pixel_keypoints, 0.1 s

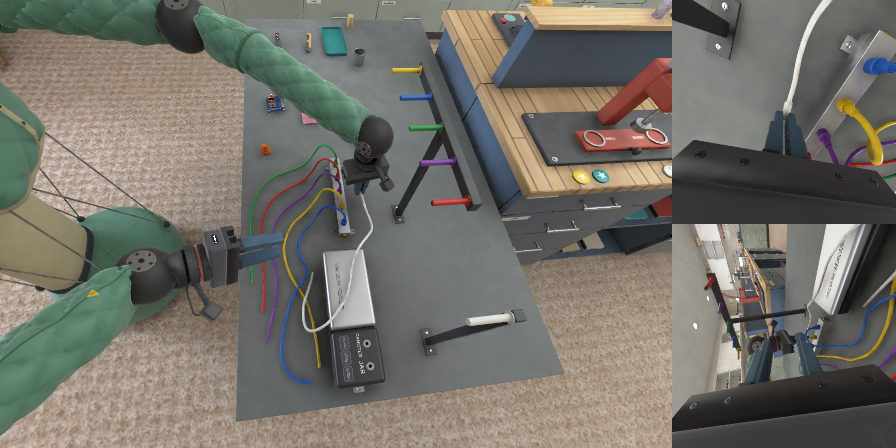R -115 42 564, 85 -18 49, -27 66 71, 33. L 67 -97 846, -7 45 89, -95 24 -20, 5. Camera 742, 8 -45 -89

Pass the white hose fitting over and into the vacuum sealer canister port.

R371555500 L530405495520447497526445495
